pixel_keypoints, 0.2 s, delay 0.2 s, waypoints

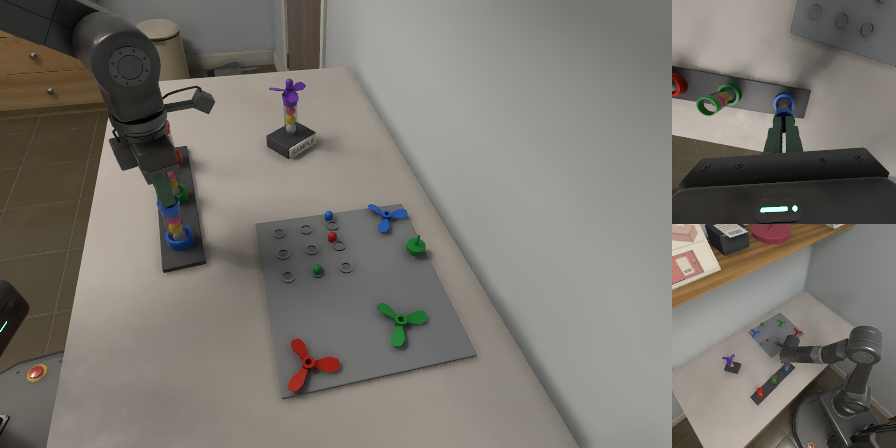R -267 -44 652, -5 69 72, 55 62 -55, 5. Base. Camera 573, 5 -69 -72

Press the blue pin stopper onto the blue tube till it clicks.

R308359500326447505333466495 B501500500
